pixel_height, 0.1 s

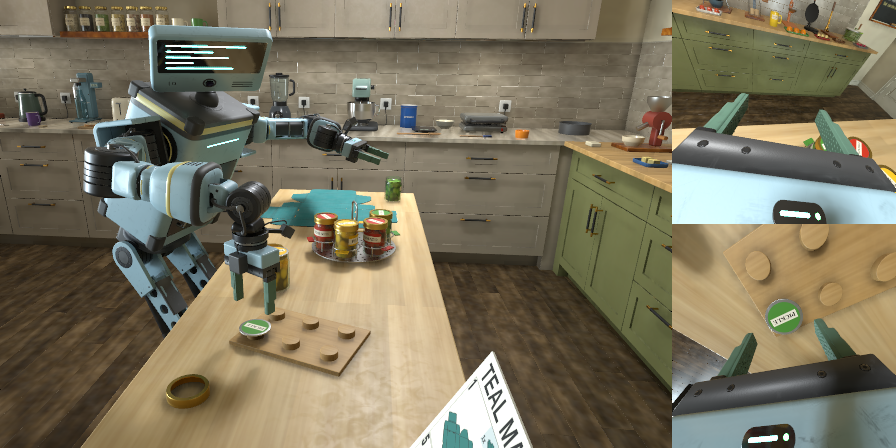R -162 461 867, 0 100 0, 79 0 -61, 81. L 153 302 1576, 90 27 -34, -35 0 -94, 94. Base. Camera 553, 0 32 95, 100 -1 0

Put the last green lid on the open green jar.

R253302087499499500500 L380157251 B500500500
